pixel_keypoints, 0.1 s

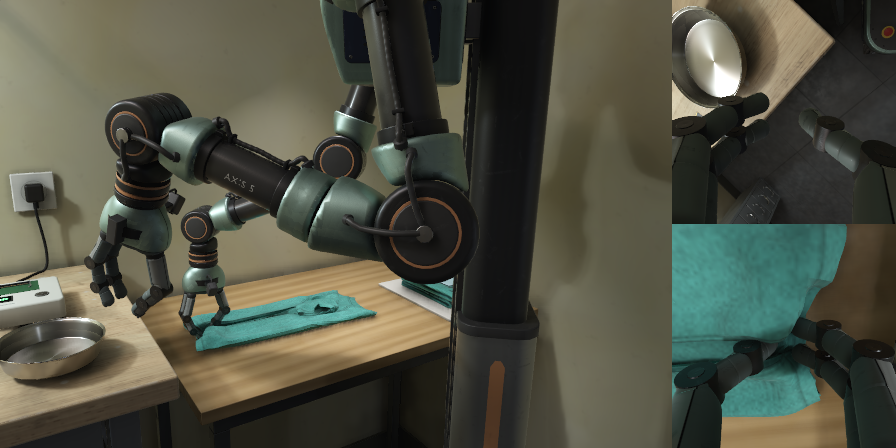R -283 228 1153, -3 97 23, -87 9 -49, 10, tips 0 -14 146, 12 13 146, -12 13 146. L -268 95 681, -28 85 44, 88 41 -24, 22, tips 0 20 145, 12 -19 147, -12 -19 146. Base. Camera 520, 1 -97 -24

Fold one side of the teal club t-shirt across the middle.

R371579502377655500367658504t500505500i500495500m500495500 L303489501305621500278597501t500500500i500499500m500500500
